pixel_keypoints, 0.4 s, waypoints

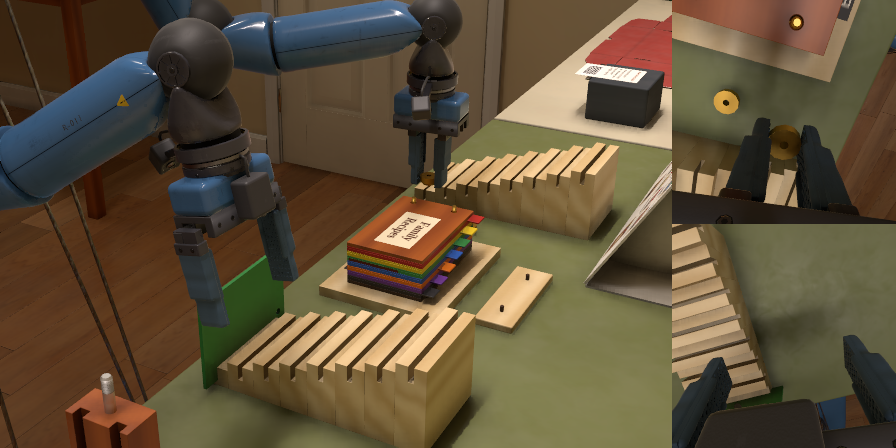R -83 63 968, 21 93 30, -58 36 -73, 94. L 133 -69 1448, 1 90 44, -91 -18 38, 24. Base. Camera 1476, -1 -90 -44

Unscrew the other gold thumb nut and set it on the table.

R383420500 L594359521586467524597481517 B500500500
